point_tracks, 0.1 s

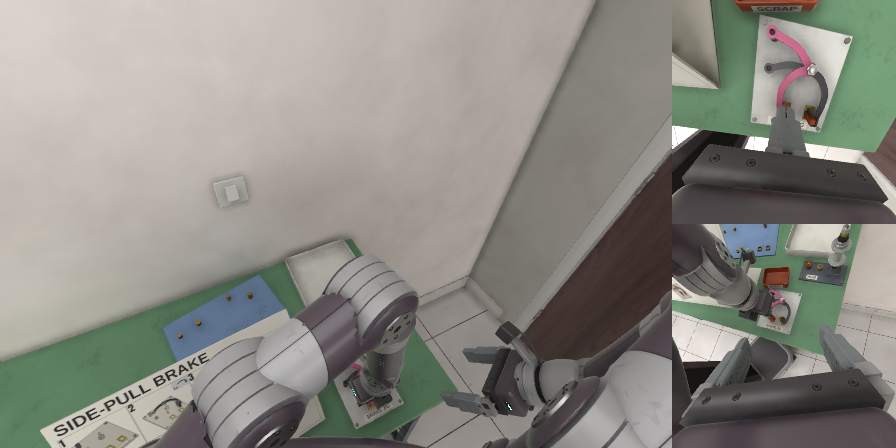R 236 286 612, -55 29 79, 62 -49 61, 94. L 77 400 768, -4 63 77, 90 -31 30, 0. Base. Camera 887, 0 -72 -70
0: (524.6, 381.0, 0.518)
1: (448.1, 400.0, 0.577)
2: (471.5, 352.7, 0.647)
10: (374.7, 379.2, 0.675)
11: (371.5, 390.6, 0.771)
12: (364.1, 394.6, 0.765)
base: (0.000, 0.000, 0.000)

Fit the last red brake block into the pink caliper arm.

0: (524.3, 380.2, 0.519)
1: (448.1, 399.3, 0.579)
2: (471.5, 352.3, 0.648)
10: (373.9, 381.1, 0.685)
11: (370.8, 391.5, 0.782)
12: (361.6, 396.3, 0.774)
